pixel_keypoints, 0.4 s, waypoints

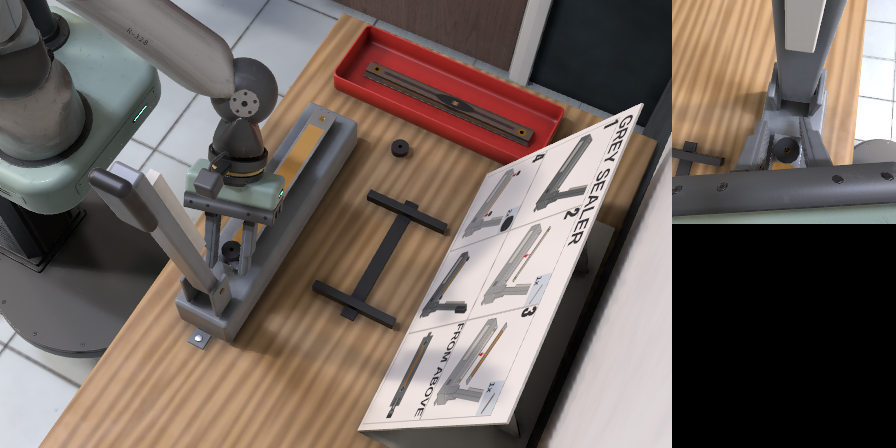R -134 45 1124, -14 87 47, -97 -21 11, 32. Camera 1097, 0 -49 -87

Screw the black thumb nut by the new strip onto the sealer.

R410389515421524514383511514
